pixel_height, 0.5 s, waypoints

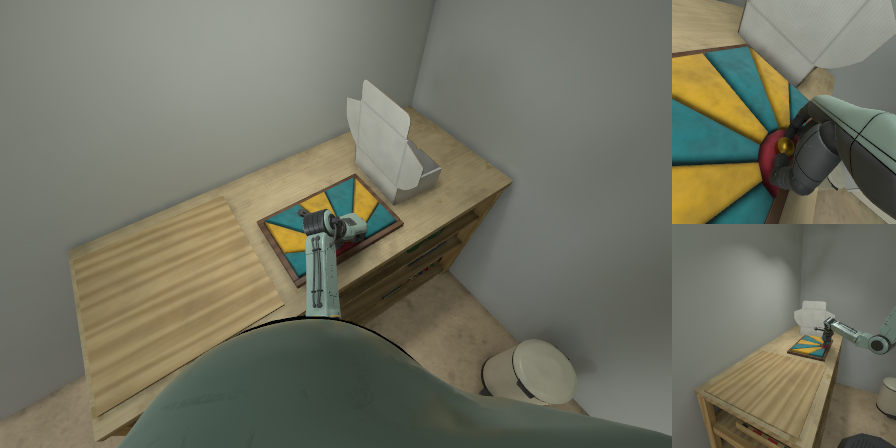R 38 836 523, -1 100 1, 76 0 65, 14, tips 22 33 129, 23 78 131, 8 54 76, -14 52 68. Base. Camera 872, 0 82 58, 100 0 0

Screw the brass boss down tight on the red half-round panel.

R345240036499590500486t501510495i502489495m500499501r500500500
